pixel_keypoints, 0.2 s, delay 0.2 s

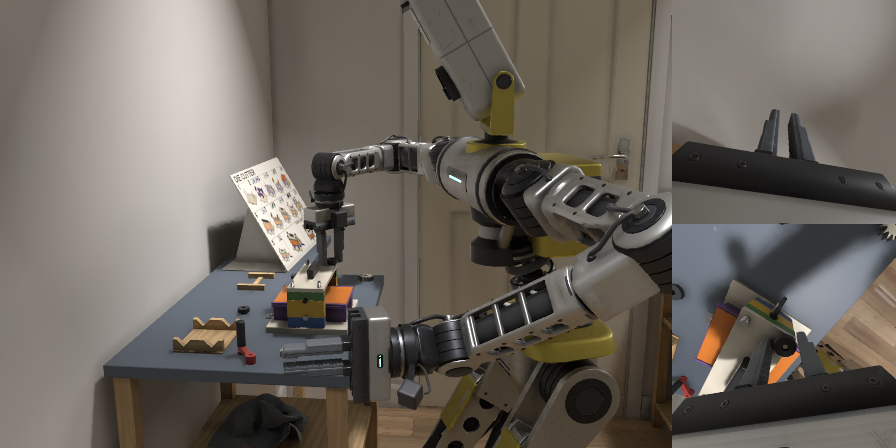R -12 78 1516, 2 98 21, 79 -15 59, 33. L -54 170 839, -99 5 -11, -2 -98 -21, 13. Base. Camera 511, -2 -98 -21

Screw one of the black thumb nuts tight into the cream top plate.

R492472499494555492493545505 B500500500
